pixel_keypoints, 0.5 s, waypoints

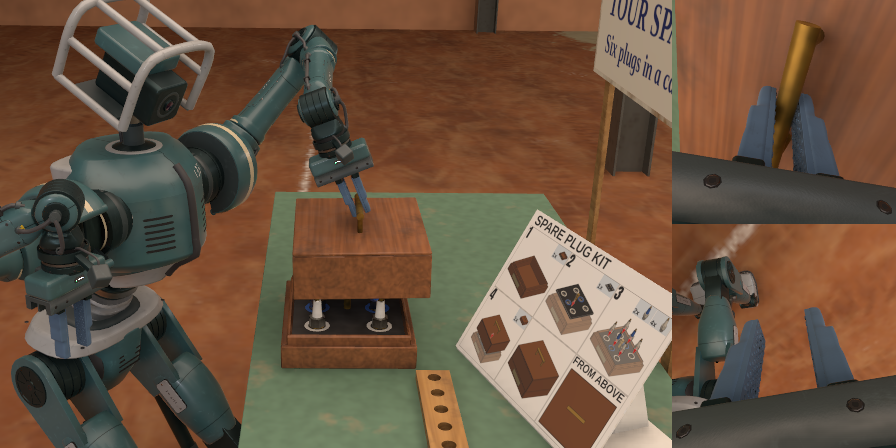R -375 170 1288, -2 93 37, -48 31 -82, 31. L 45 -31 1699, 37 86 35, -93 35 12, 14. Base. Camera 841, 1 -93 -36

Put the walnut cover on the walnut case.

R231560500 L487399490506487490516481491 B500500500
